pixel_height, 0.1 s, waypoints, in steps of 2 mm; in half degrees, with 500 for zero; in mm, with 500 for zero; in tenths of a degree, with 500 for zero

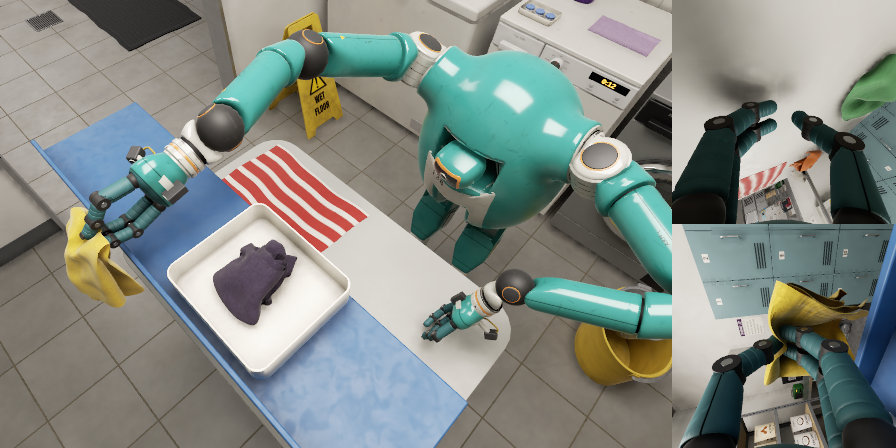R -326 510 315, -68 19 -71, 14 98 13, 0, tips 0 -9 145, 12 3 146, -12 4 147. L 242 948 333, -55 83 -9, -50 -41 -76, 16, tips 0 17 146, 12 -16 147, -12 -15 147. Base. Camera 1809, 2 83 55, 100 -2 0

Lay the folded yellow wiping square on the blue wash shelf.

R111235638504500497501t500530480i500478486m500474485 L429329431500500500499t500500500i500500500m500500500 B500500500
